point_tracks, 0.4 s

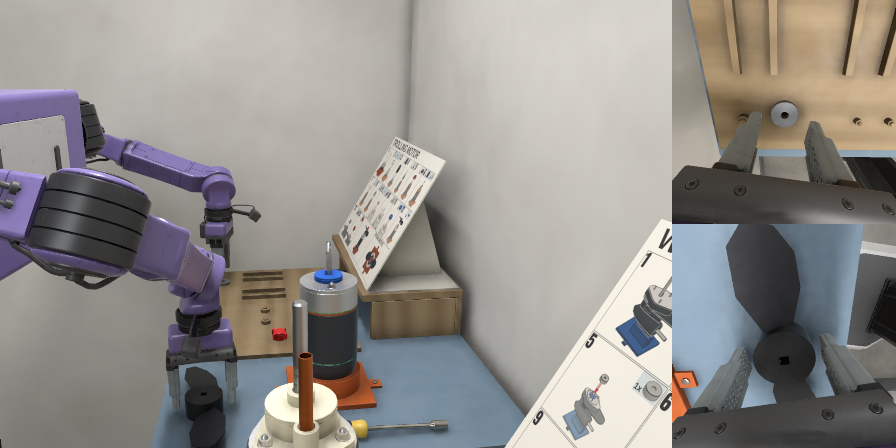R -211 277 922, 0 97 26, -96 7 -27, 76. L -287 108 1444, -1 97 26, -3 26 -96, 49. Base. Camera 535, 0 -97 -26
0: (198.9, 327.0, 0.891)
1: (233.4, 391.3, 0.935)
2: (172.2, 400.2, 0.909)
10: (218.3, 219.7, 1.412)
11: (217.4, 270.5, 1.411)
12: (223.6, 261.4, 1.477)
base: (0.000, 0.000, 0.000)

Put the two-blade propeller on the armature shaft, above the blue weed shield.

0: (199.1, 327.0, 0.891)
1: (216.7, 393.8, 0.928)
2: (190.0, 397.6, 0.917)
